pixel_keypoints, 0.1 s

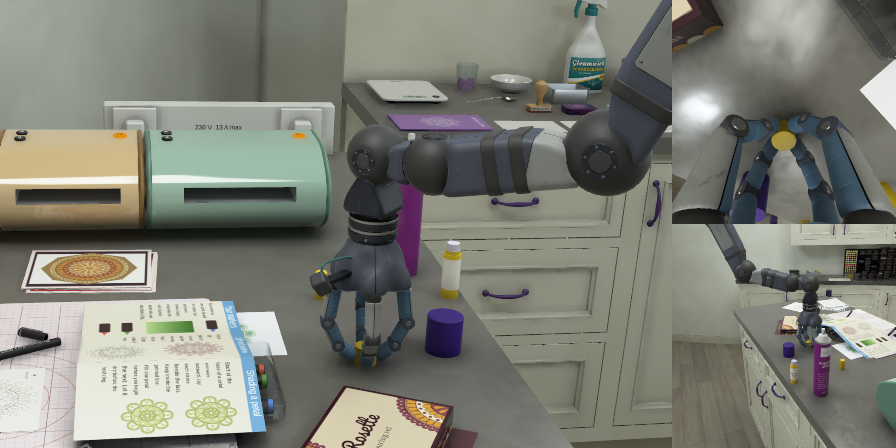R 37 156 1388, -5 94 33, -9 -34 94, 20, tips 0 -18 146, 18 -1 146, 0 19 145, -19 1 146. Base. Camera 619, 5 -94 -33

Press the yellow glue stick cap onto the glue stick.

R534548499529688504527675494t500527483i462501471m500462473r539499471 B500500500
